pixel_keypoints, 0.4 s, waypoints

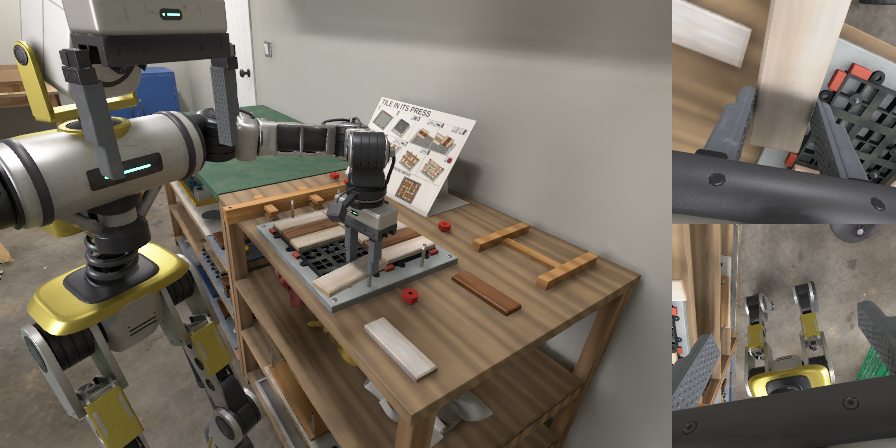R -146 -71 361, -2 89 46, -59 37 -72, 110. L 48 68 728, -1 89 46, -66 -36 66, 45. Base. Camera 1364, 2 -89 -46

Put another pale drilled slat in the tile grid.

R314157500 L516455540511529539517552533 B500500500
